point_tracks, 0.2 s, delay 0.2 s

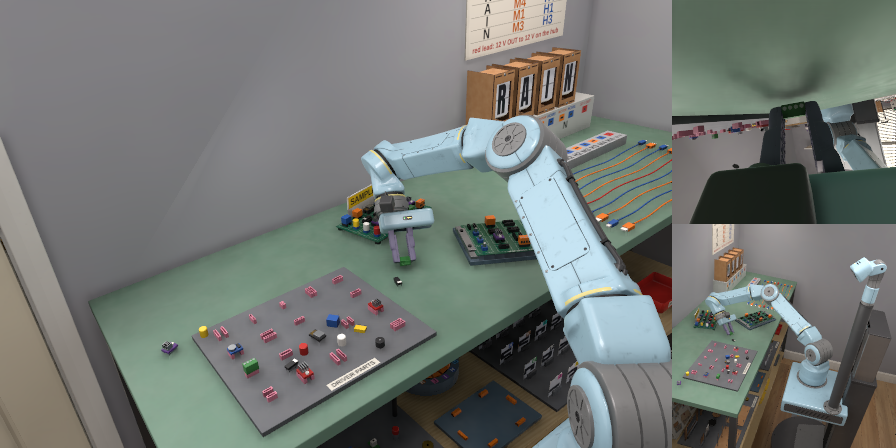R 124 64 1040, 12 96 -25, 99 -12 3, 20. Base. Camera 577, -8 -88 -47
0: (389.0, 197.6, 1.070)
1: (388.2, 256.6, 1.040)
2: (408.1, 254.1, 1.041)
base: (0.000, 0.000, 0.000)

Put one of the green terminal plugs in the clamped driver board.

0: (412.9, 175.5, 1.026)
1: (404.3, 236.9, 1.023)
2: (414.6, 237.5, 1.017)
